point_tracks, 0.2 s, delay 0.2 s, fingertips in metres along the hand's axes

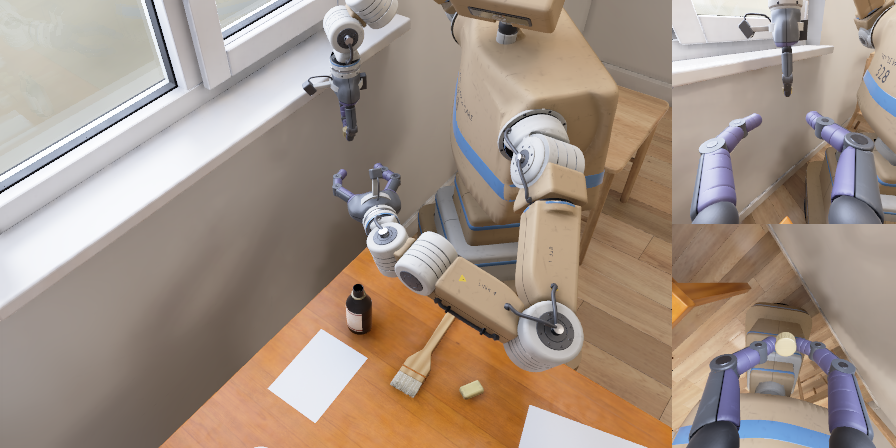R 27 -199 1278, 5 68 73, -18 -71 68, 16, tips 0 -15 144, 0 18 145. L 48 -98 1141, -17 -59 78, 98 -17 9, 52, tips 0 34 146, 0 -34 147. Camera 937, -5 -68 -73
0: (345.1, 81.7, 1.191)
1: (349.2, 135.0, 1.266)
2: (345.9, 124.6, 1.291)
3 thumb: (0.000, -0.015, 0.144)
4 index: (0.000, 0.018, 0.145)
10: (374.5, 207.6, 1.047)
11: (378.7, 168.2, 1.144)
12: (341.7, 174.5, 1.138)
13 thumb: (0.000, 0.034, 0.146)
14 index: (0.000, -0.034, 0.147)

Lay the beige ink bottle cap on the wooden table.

0: (345.2, 81.7, 1.191)
1: (348.6, 132.8, 1.271)
2: (346.6, 126.6, 1.286)
3 thumb: (0.000, 0.020, 0.122)
4 index: (0.000, -0.035, 0.101)
10: (366.9, 176.5, 1.122)
11: (371.6, 144.4, 1.223)
12: (336.9, 150.3, 1.217)
13 thumb: (0.000, 0.035, 0.146)
